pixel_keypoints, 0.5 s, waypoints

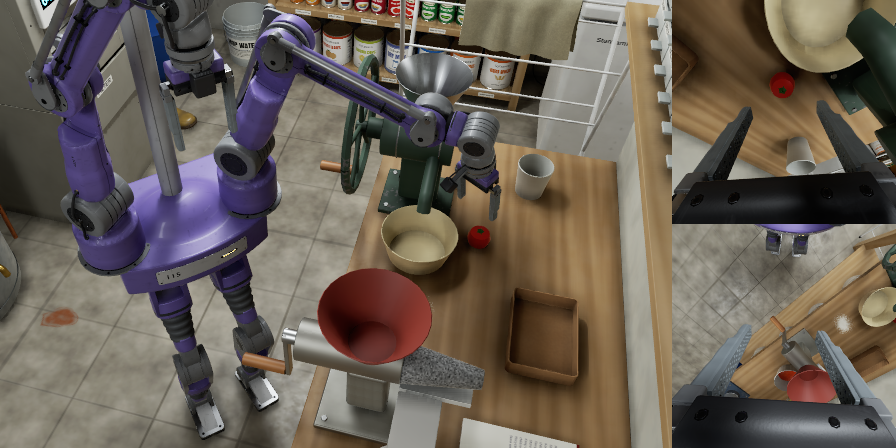R -210 -147 1047, 0 68 73, 86 -37 35, 80. L 316 -45 1444, 17 53 83, -66 -56 49, 80. Camera 1193, 0 -68 -74

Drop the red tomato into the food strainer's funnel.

R359270500 L643466564624492558660522564
